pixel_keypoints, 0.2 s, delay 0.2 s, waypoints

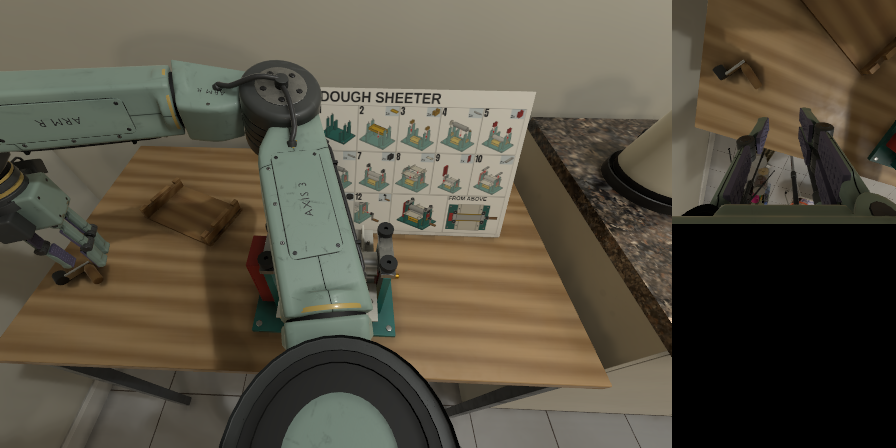R -419 49 475, 0 62 79, 95 -24 18, 38. Base. Head 2 52. Camera 1339, 0 -62 -79

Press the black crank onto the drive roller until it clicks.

R155486567199563546238539564 B501500500 E498500
